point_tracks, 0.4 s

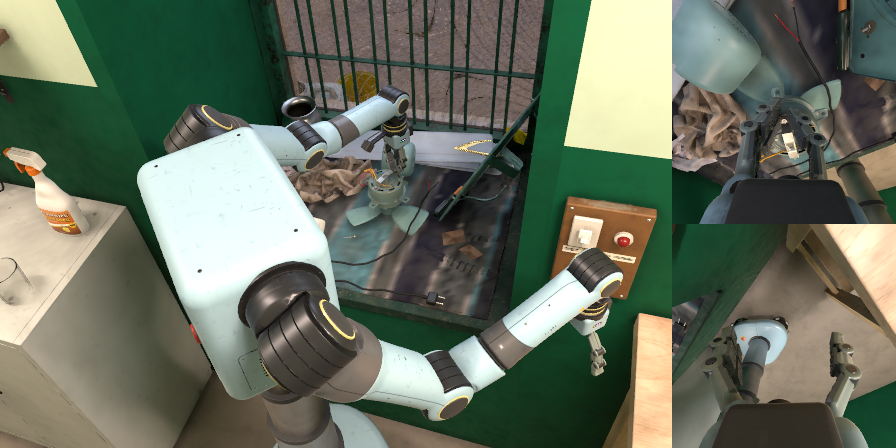R 456 235 1202, 12 67 73, 42 63 -65, 104. L 176 -161 1765, 13 66 74, 51 59 -63, 9. Camera 1342, -12 -67 -73
0: (582.8, 310.0, 1.114)
1: (551.4, 321.8, 1.242)
2: (594.8, 370.8, 1.161)
10: (394.6, 133.3, 1.676)
11: (400.2, 168.8, 1.756)
12: (394.4, 163.3, 1.774)

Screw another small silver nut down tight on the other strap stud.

0: (582.7, 310.1, 1.113)
1: (551.3, 321.8, 1.242)
2: (594.7, 370.9, 1.161)
10: (395.1, 135.1, 1.672)
11: (397.3, 171.5, 1.751)
12: (397.9, 164.4, 1.770)
